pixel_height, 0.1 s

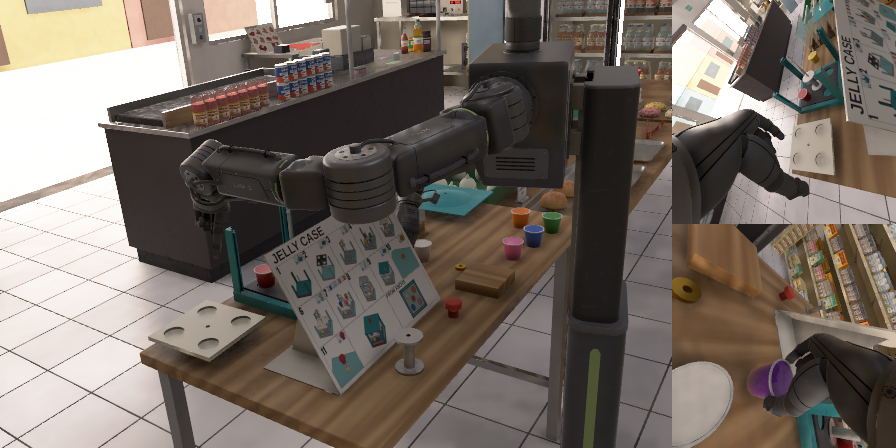R 120 701 1539, -34 94 -3, 8 0 -100, 29, tips 13 11 104, 13 68 105, 5 37 54, -8 34 49, -18 34 44. L -255 467 1114, -17 99 -1, 8 0 -100, 43, tips 13 -1 105, 13 -77 106, 5 -37 62, -9 -34 56, -18 -32 50. Base. Camera 763, -3 37 93, 100 8 0

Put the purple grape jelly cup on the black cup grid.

R400230117500500500485t501510499i501492499m500501499r500501499l500501499 L218243295500500500501t500500500i500500500m500501500r500500500l500500500 B500500500
